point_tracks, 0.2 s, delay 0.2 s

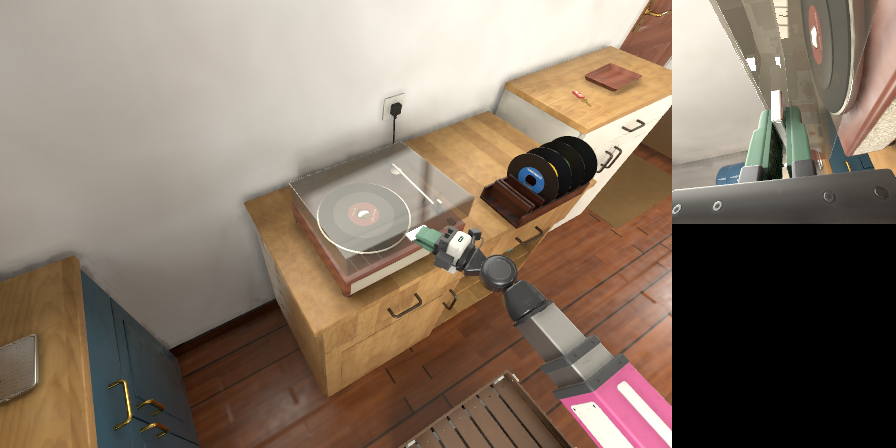R 212 29 826, -78 -44 46, 4 69 72, 8. Camera 828, 0 -64 -77
0: (468.9, 258.8, 0.771)
1: (422.7, 231.1, 0.816)
2: (421.0, 238.8, 0.836)

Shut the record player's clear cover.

0: (465.4, 268.2, 0.793)
1: (421.2, 239.6, 0.834)
2: (419.3, 245.7, 0.853)
